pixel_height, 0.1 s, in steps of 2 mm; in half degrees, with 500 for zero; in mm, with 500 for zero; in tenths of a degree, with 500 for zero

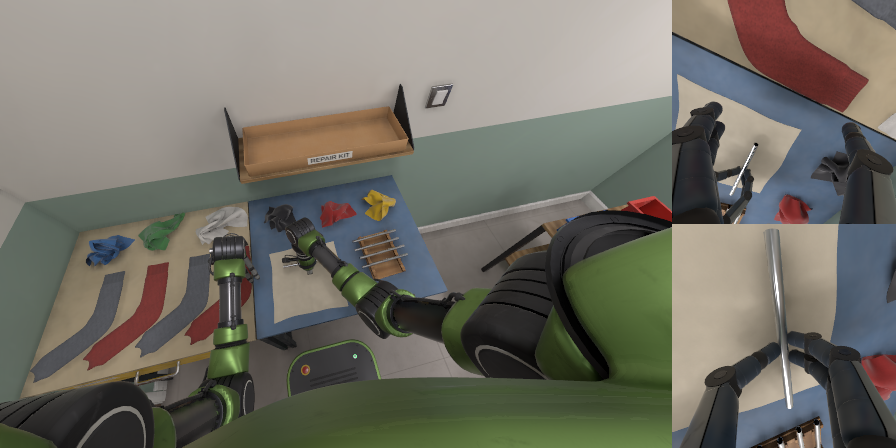R -110 904 380, -6 96 28, -21 -29 93, 6, tips 0 -12 145, 12 11 146, -12 11 147. L -326 817 344, 0 100 0, -56 0 83, 126, tips 0 75 145, 12 -74 147, -12 -74 147. Base. Camera 1730, 0 85 52, 100 0 0

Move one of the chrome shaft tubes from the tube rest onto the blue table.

R304263403489500499494t500511495i500490496m500489496 L245261457 B500500500
